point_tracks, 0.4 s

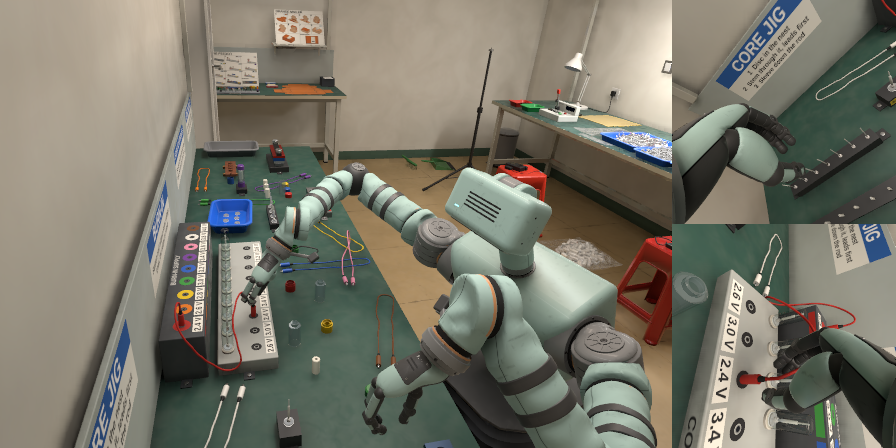R -196 173 1093, -39 75 53, -45 35 -82, 26, tips 13 20 104, 19 58 105, 5 60 106. L 75 261 609, -5 89 45, 95 -10 30, 21, tips 12 -22 105, 20 -56 105, 5 -56 106. Base. Camera 747, 5 -89 -45
0: (269.1, 259.5, 1.029)
1: (259.2, 290.4, 1.112)
2: (247.7, 299.6, 1.074)
3: (0.013, 0.020, 0.104)
4: (0.019, 0.058, 0.105)
5: (0.005, 0.060, 0.106)
10: (400.8, 349.1, 0.556)
11: (404.7, 414.7, 0.615)
12: (376.7, 421.8, 0.603)
13: (0.012, -0.022, 0.105)
14: (0.020, -0.056, 0.105)
15: (0.005, -0.056, 0.106)
base: (0.000, 0.000, 0.000)

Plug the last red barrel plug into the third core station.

0: (284.4, 230.6, 0.995)
1: (273.0, 264.7, 1.078)
2: (261.8, 273.2, 1.040)
4: (0.020, 0.059, 0.105)
5: (0.005, 0.059, 0.106)
10: (401.1, 349.1, 0.555)
11: (405.1, 414.7, 0.615)
12: (376.9, 421.9, 0.603)
